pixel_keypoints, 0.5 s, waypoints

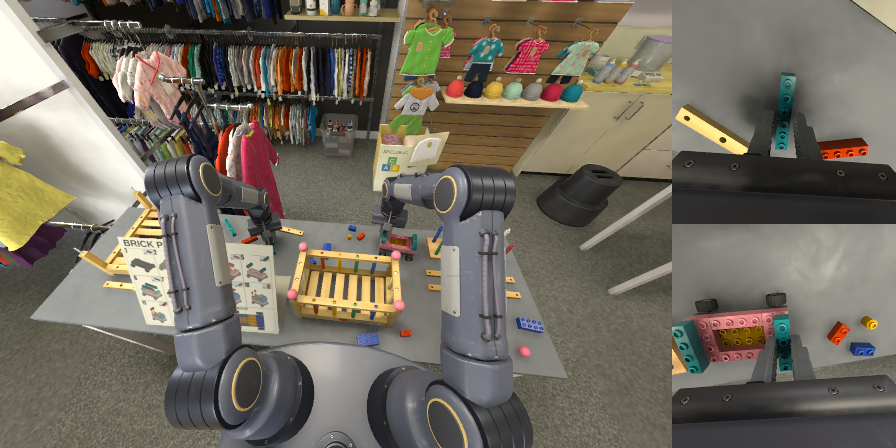R 178 36 850, 0 63 78, -98 -17 13, 15. L -251 62 892, 0 63 78, -95 26 -20, 22. Base. Camera 769, 0 -63 -78

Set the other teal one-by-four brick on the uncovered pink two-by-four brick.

R553483508550516508544514506 L428493502432524504438522499 B500500500
